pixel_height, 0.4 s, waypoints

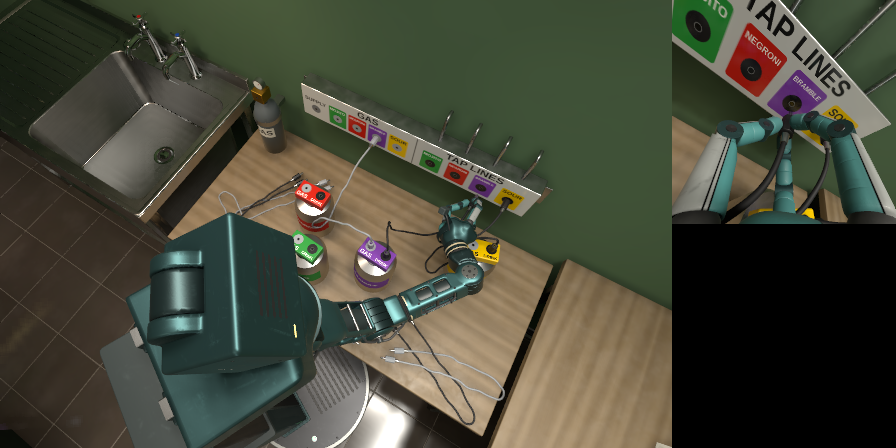R 354 1004 502, 48 20 85, 87 -17 -46, 12, tips 0 -11 149, 15 8 150, -13 7 150. Base. Camera 1293, -2 91 41, 100 2 0

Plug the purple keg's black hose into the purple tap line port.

R472200290500500500511t498521486i467488477m539477459 B500500500
